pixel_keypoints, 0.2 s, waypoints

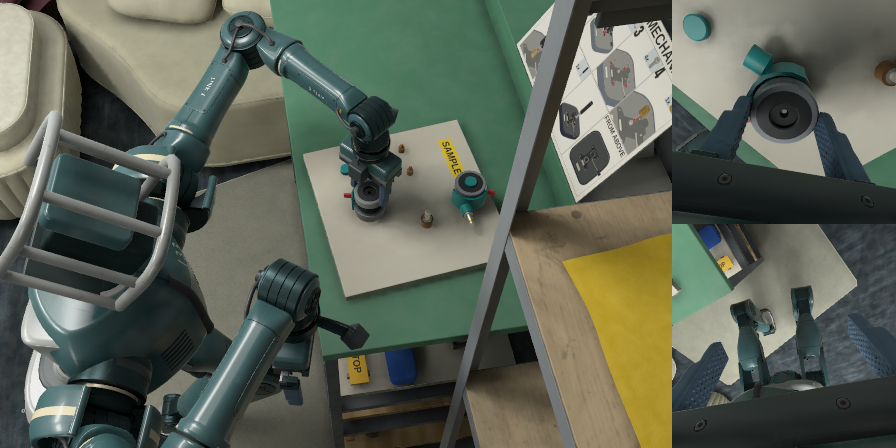R -50 190 1123, 3 54 84, -11 84 -53, 110. L 65 -66 1518, 2 54 84, 76 54 -36, 59. Base. Camera 1337, -3 -54 -84

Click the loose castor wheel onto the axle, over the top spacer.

R458644500 L533394505546464506519437503 B500500501
